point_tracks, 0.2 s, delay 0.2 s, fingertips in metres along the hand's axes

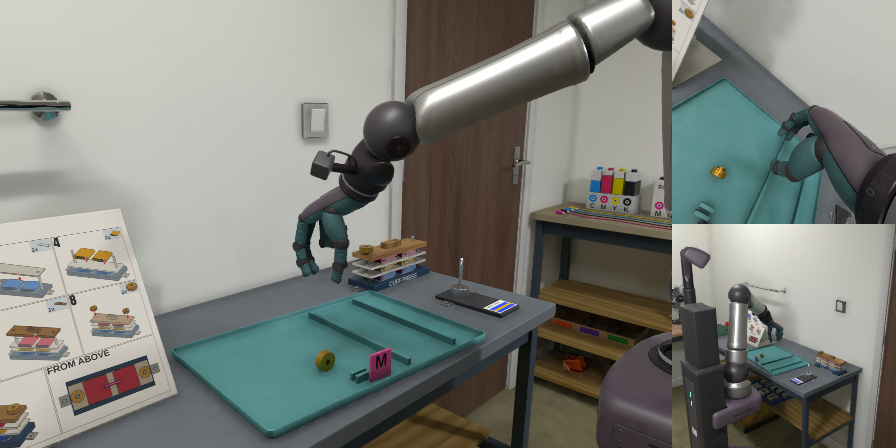R -20 69 782, 0 98 21, -72 -15 67, 38, tips 15 20 125, 23 74 126, 6 74 125, -10 41 66, -21 39 60. Base. Camera 355, 0 -98 -21
0: (321.5, 189.3, 0.757)
1: (336.0, 273.1, 0.763)
2: (308.3, 265.0, 0.802)
3 thumb: (0.015, 0.020, 0.125)
4 index: (0.023, 0.074, 0.126)
5 middle: (0.006, 0.074, 0.125)
6 ring: (-0.010, 0.041, 0.066)
7 little: (-0.021, 0.039, 0.060)
base: (0.000, 0.000, 0.000)

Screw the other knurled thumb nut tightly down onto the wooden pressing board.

0: (322.7, 238.9, 0.696)
1: (338.1, 329.8, 0.701)
2: (309.1, 317.7, 0.742)
7 little: (-0.021, 0.039, 0.059)
